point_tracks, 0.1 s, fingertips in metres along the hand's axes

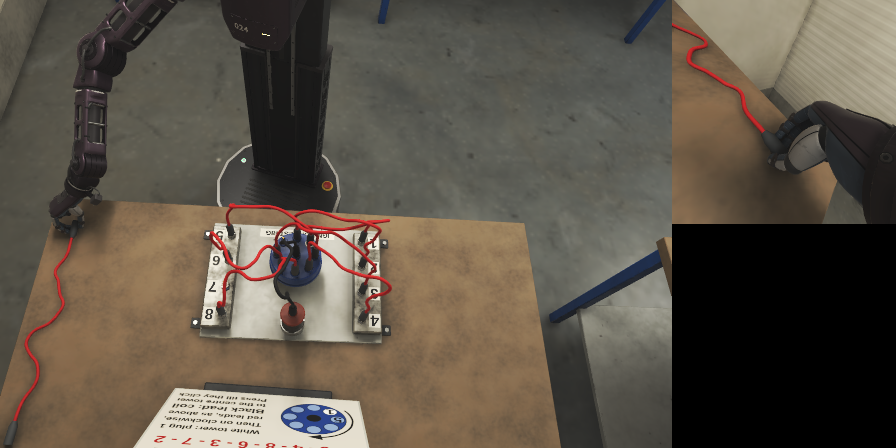R -688 7 1311, -5 66 75, -91 28 -30, 18, tips 13 22 105, 20 55 106, 5 49 106, -8 33 55, -18 33 50. Base. Camera 2069, 8 -44 -90
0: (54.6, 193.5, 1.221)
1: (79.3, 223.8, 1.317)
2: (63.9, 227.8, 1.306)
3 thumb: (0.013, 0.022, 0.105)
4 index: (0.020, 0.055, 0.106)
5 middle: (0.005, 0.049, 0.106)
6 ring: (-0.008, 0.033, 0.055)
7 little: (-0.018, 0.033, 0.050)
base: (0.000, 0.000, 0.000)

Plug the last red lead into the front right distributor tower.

0: (54.8, 193.7, 1.222)
1: (76.1, 224.9, 1.315)
2: (67.8, 227.0, 1.309)
3 thumb: (0.014, 0.044, 0.098)
4 index: (0.019, 0.045, 0.103)
5 middle: (0.004, 0.042, 0.102)
6 ring: (-0.008, 0.033, 0.052)
7 little: (-0.018, 0.033, 0.048)
